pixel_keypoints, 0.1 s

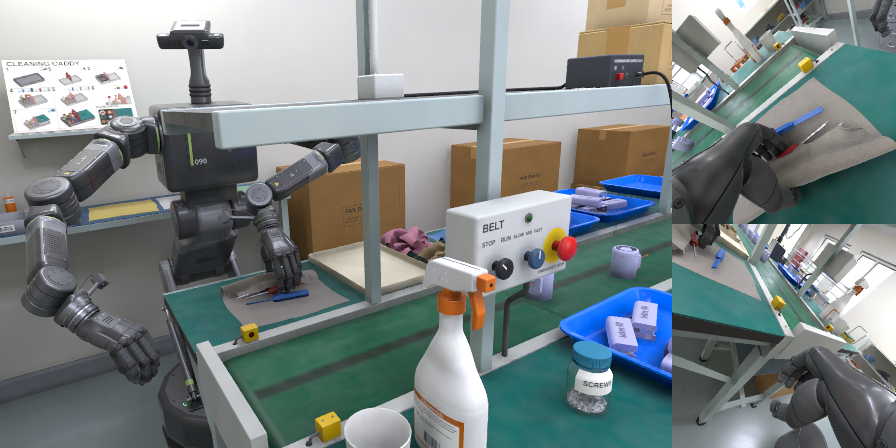R -368 281 872, 25 94 23, 95 -20 -24, 26, tips 15 26 125, 21 67 125, 4 67 125, -13 68 121, -28 69 109. L -147 148 1152, 6 96 26, -51 -19 84, 54, tips 15 -12 124, 21 -81 125, 4 -81 125, -13 -82 121, -27 -84 109. Base. Camera 461, -5 -96 -27

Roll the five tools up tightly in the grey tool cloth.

R283635500296722499315718501t500500500i500500500m500500500r500500500l500500500 L436517501434579506448594496t500507500i500493500m500493500r500493500l500495500 B500500500
